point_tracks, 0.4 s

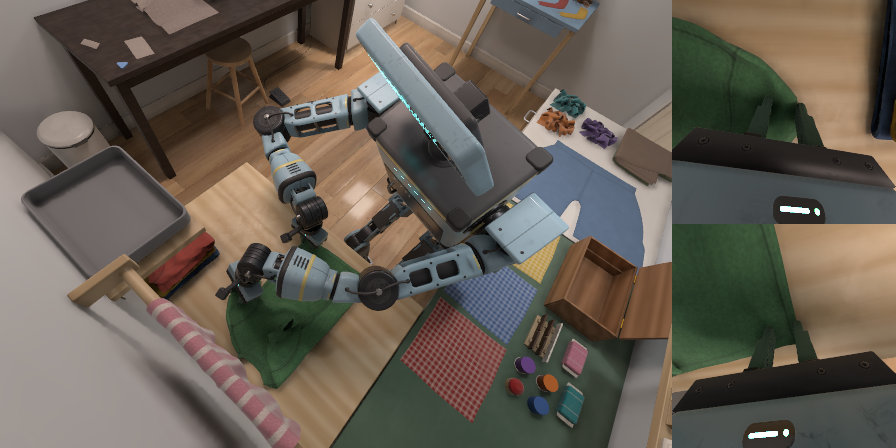R -94 64 1020, -13 47 87, -75 -62 22, 26. L -295 213 906, -45 57 69, -56 -78 28, 32. Base. Camera 1709, 14 -46 -87
0: (309.0, 225.5, 0.915)
1: (311.9, 246.6, 1.015)
2: (301.8, 237.7, 1.025)
10: (245.8, 276.3, 0.824)
11: (231.7, 287.1, 0.913)
12: (240.0, 301.9, 0.899)
base: (0.000, 0.000, 0.000)

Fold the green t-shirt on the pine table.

0: (309.3, 226.3, 0.918)
1: (311.2, 246.4, 1.018)
2: (303.1, 239.3, 1.027)
10: (246.7, 277.3, 0.828)
11: (233.4, 289.8, 0.916)
12: (239.8, 301.2, 0.904)
